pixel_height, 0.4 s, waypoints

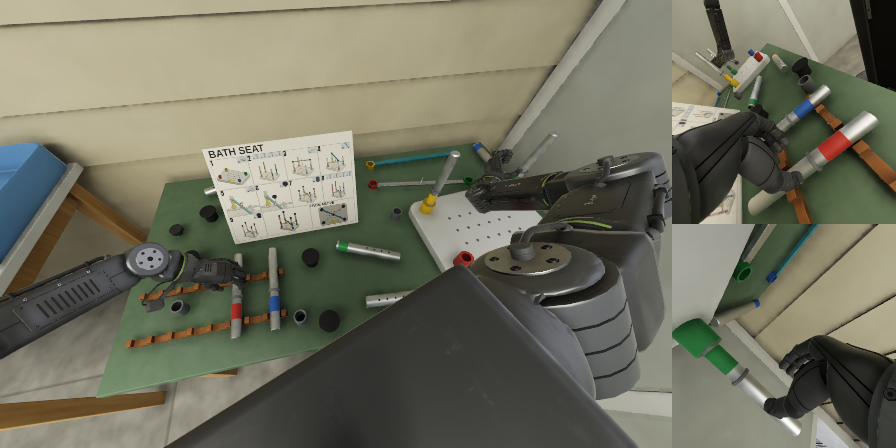R 558 480 554, 97 -7 25, -25 5 97, 42, tips 12 12 105, 17 66 105, 3 67 105, -11 67 102, -23 69 92. L -278 578 197, 0 100 0, -98 0 -22, 36, tips 12 -15 104, 18 -64 105, 3 -64 105, -10 -64 102, -23 -66 92. Base. Camera 651, 0 82 57, 100 0 0

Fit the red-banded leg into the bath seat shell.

R511165172500500500501t499500500m500500500r500501500l500499500 L235291026500500500501t500500500i500500500m500501500r500500500l500500500 B500500500
